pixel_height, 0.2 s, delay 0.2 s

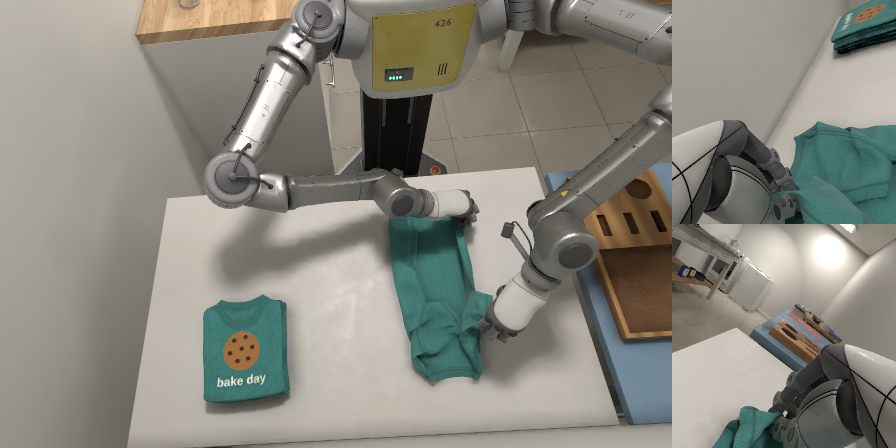R 233 898 456, 33 94 3, 94 -33 8, 0, tips 19 50 132, 27 61 135, 7 61 135, -11 55 132. L 250 834 186, -1 100 0, 60 1 80, 0, tips 19 -50 131, 25 -63 136, 7 -60 135, -11 -55 131. Base. Camera 938, -7 89 44, 100 8 0

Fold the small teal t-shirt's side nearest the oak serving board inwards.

R459215041500500502500t505534479i493475488m499487493r500501500 L498317105500500500500t504468480i496528487m499513494r500500500 B500500500
